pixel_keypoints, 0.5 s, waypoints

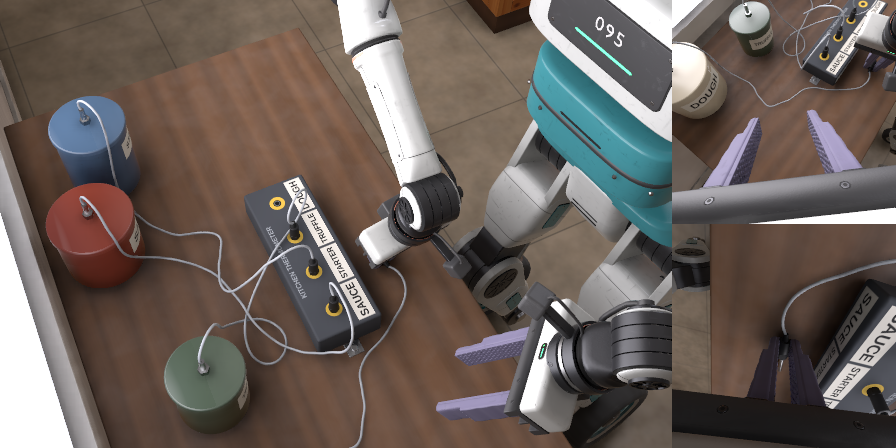R 70 48 1286, -18 29 94, -84 46 -30, 14. L 142 181 968, -54 27 80, 37 -77 51, 60. Camera 1110, -1 -56 -83

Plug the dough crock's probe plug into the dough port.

R564504491550534490539543493 L698714501632690501612781501
